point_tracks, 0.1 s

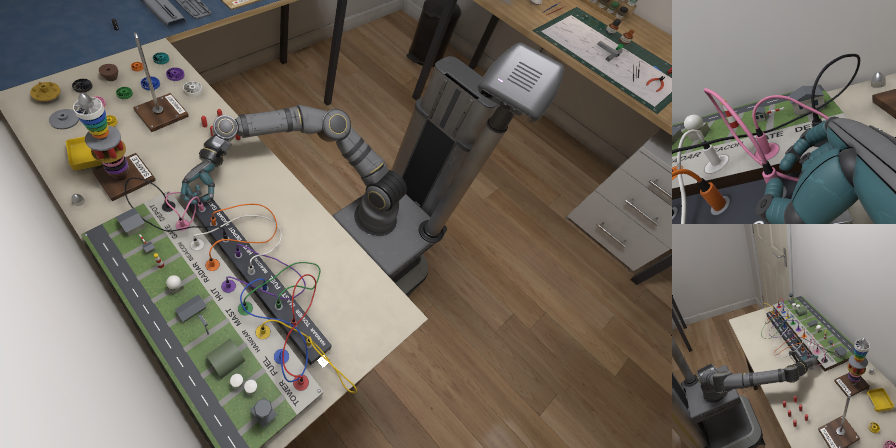R -356 -52 1103, 23 97 1, -94 22 -24, 6, tips 17 27 90, 16 53 92, 6 38 53. Base. Camera 987, 13 -53 -84
0: (189.2, 158.6, 1.102)
1: (204.7, 202.0, 1.106)
2: (194.6, 204.1, 1.100)
3: (0.017, 0.027, 0.090)
4: (0.016, 0.053, 0.092)
5: (0.006, 0.038, 0.053)
base: (0.000, 0.000, 0.000)

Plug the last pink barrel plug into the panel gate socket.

0: (188.1, 148.5, 1.094)
1: (204.8, 192.1, 1.098)
2: (192.6, 194.5, 1.090)
3: (0.015, 0.022, 0.091)
4: (0.015, 0.058, 0.092)
5: (0.006, 0.038, 0.058)
